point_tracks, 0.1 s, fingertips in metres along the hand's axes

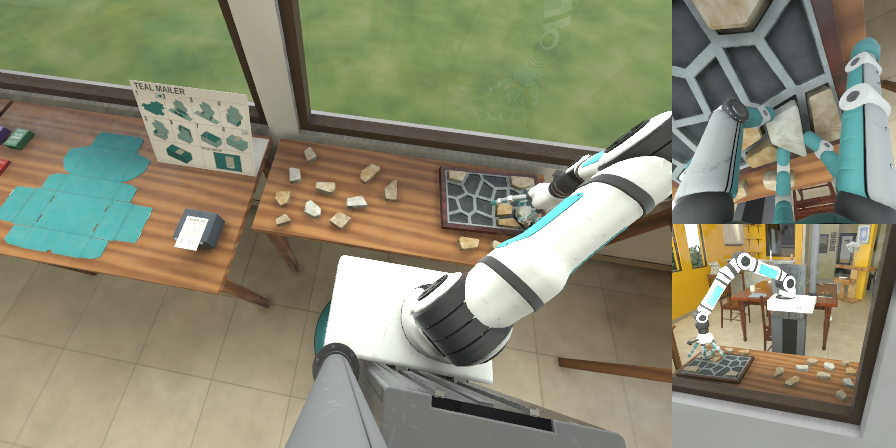R 675 -43 931, 0 39 92, 5 92 -39, 46, tips 0 -30 146, 103 -33 138, 20 25 147, -19 25 147, -109 -35 131. Base. Camera 895, 0 -39 -92
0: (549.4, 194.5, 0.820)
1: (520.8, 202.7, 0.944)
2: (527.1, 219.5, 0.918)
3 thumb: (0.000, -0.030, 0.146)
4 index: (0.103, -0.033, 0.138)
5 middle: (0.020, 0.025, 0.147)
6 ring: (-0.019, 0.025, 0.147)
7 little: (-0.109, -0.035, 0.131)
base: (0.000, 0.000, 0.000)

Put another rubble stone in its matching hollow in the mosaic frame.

0: (548.9, 194.9, 0.822)
1: (521.1, 204.8, 0.943)
2: (525.9, 217.9, 0.923)
3 thumb: (0.000, -0.013, 0.139)
4 index: (0.104, -0.034, 0.137)
5 middle: (0.008, 0.012, 0.140)
6 ring: (-0.008, 0.012, 0.140)
7 little: (-0.111, -0.036, 0.129)
